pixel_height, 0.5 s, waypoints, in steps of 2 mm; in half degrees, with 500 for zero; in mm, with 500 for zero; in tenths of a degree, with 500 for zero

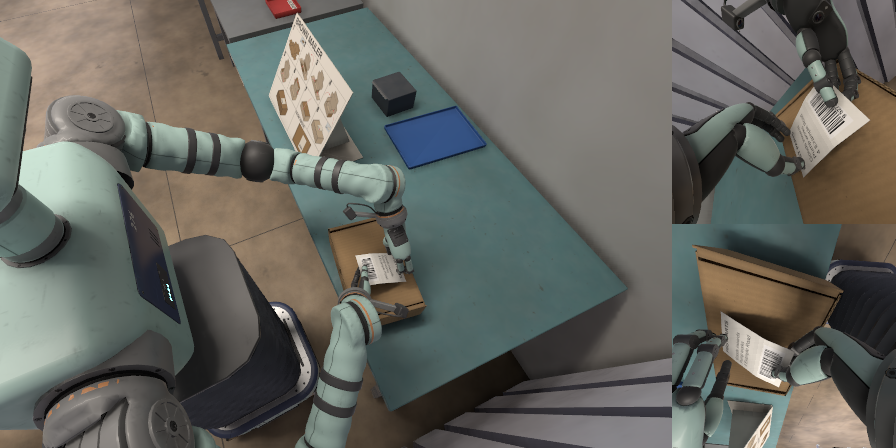R 44 685 272, 23 22 95, -25 95 -16, 0, tips 13 36 104, 18 44 105, 4 44 105. L 118 694 300, 7 100 3, -42 0 91, 36, tips 13 -15 104, 17 -63 105, 3 -63 105. Base. Camera 1589, -2 87 50, 100 3 0

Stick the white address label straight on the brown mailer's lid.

R364269452t501514494i499489495m500495497 L393266434500500500500t499500500i500500500m500500500
